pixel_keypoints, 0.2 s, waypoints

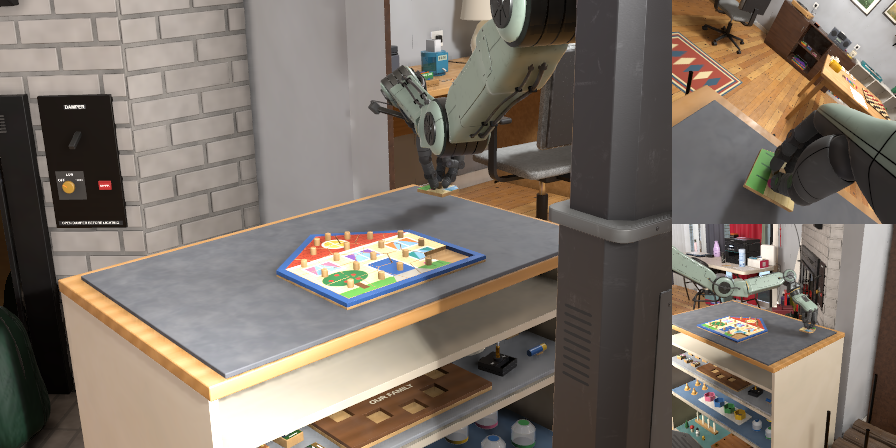R 228 -98 2021, 5 95 31, 77 -23 59, 2, tips 19 45 149, 31 66 150, 8 68 150, -13 49 76. Base. Camera 615, -5 -95 -31

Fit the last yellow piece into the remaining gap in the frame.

R600353494599433495604431493t500502499i500499500m500499500r500499501 B500500500
